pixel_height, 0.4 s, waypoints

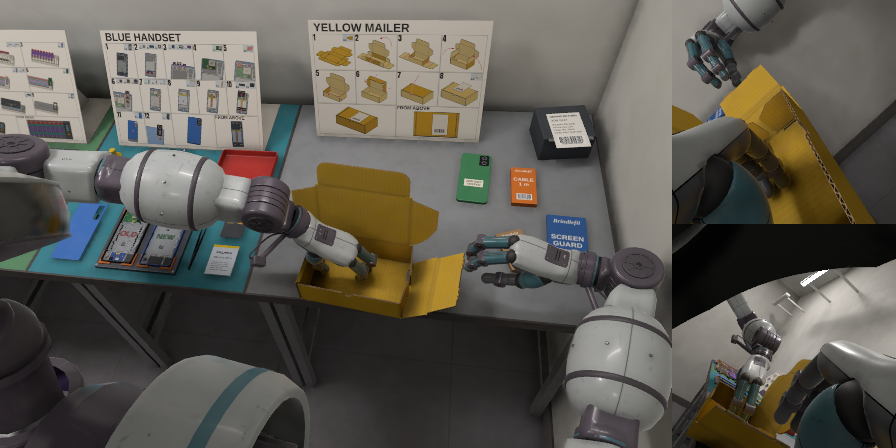R 190 883 540, -69 67 28, -62 -74 25, 29, tips 21 32 153, 30 81 155, 6 82 154. L -84 962 606, 6 98 17, -97 2 24, 58, tips 21 -19 153, 30 -97 154, 6 -98 155. Base. Camera 986, -8 79 60, 99 10 0

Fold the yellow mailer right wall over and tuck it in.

R484279076504528508495t500504501i500499499m500499500 L341272011501500502508t501504500i501492501m500500500 B500500500
